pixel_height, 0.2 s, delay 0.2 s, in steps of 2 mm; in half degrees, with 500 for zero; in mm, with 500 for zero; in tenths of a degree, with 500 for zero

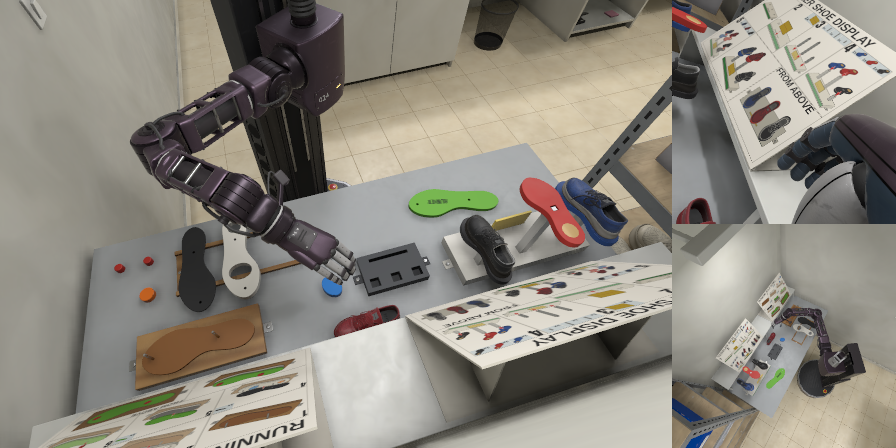R -30 569 289, 27 96 2, 85 -23 -47, 60, tips 12 3 105, 18 75 105, 3 76 105, -10 76 102, -23 76 91. Base. Camera 1640, -4 84 54, 100 4 0

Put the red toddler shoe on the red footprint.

R339275506512519480500t500500500i500500500m500500500r500500500l500500500 B500500500
